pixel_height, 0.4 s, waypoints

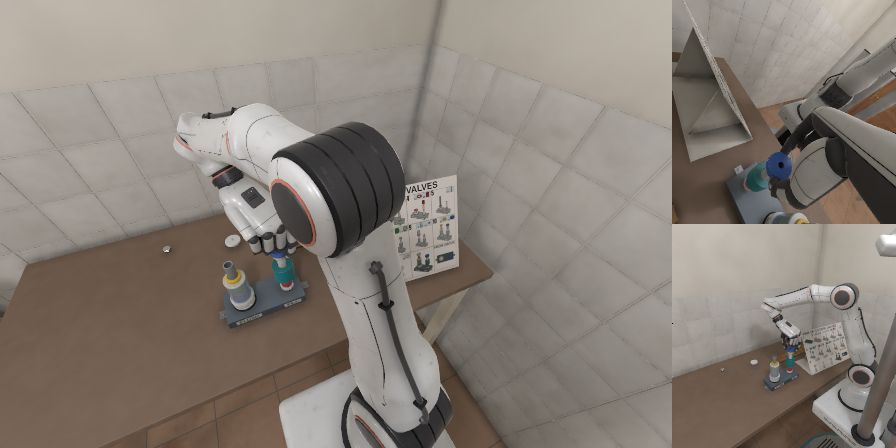R -144 522 434, 1 100 2, 79 0 -61, 25, tips 21 35 176, 22 99 178, 9 62 90, -14 59 81, -31 59 73. Base. Camera 737, 0 71 70, 100 0 0

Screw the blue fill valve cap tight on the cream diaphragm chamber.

R277245213499526501501t500499500i500501500m500500501r500500501l500499500 B500500500
